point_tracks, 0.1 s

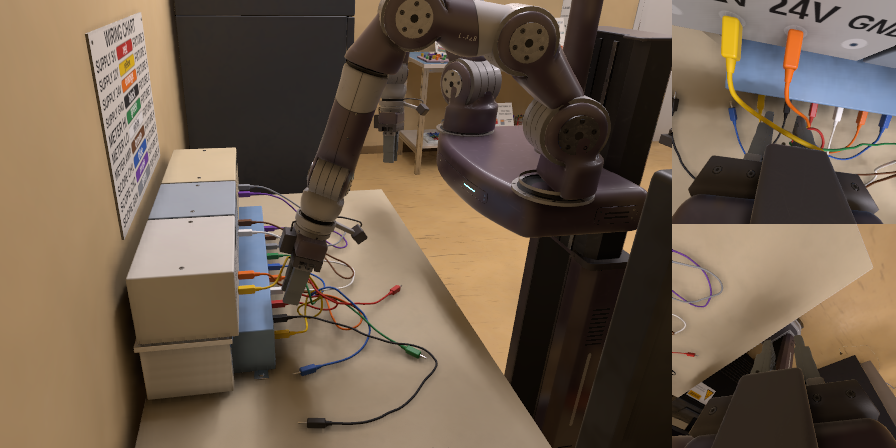R 149 -182 1452, -1 97 26, 33 -24 91, 30. L -80 120 947, -32 88 36, -15 -42 90, 30. Base. Camera 1415, 1 -90 -43
0: (391.0, 111.7, 1.420)
1: (387.2, 157.6, 1.429)
2: (391.4, 155.2, 1.475)
10: (310.5, 231.8, 0.904)
11: (289.4, 283.1, 0.970)
12: (291.4, 298.0, 0.925)
base: (0.000, 0.000, 0.000)

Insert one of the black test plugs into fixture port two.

0: (390.8, 111.7, 1.420)
1: (387.0, 157.6, 1.429)
2: (391.3, 155.2, 1.474)
10: (314.1, 218.0, 0.873)
11: (292.6, 271.5, 0.940)
12: (294.0, 286.5, 0.895)
